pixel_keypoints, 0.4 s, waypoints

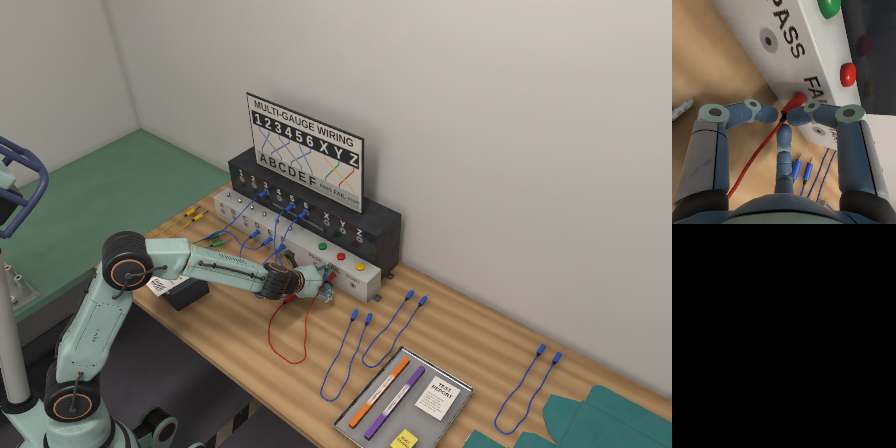R -28 166 1570, 51 10 85, 86 -12 -50, 13, tips 0 -16 132, 11 6 130, -13 8 133. Base. Camera 1186, -3 -76 -65

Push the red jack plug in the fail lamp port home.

R465584498482585501496584496t500495500i513507505m496503500 B500500500
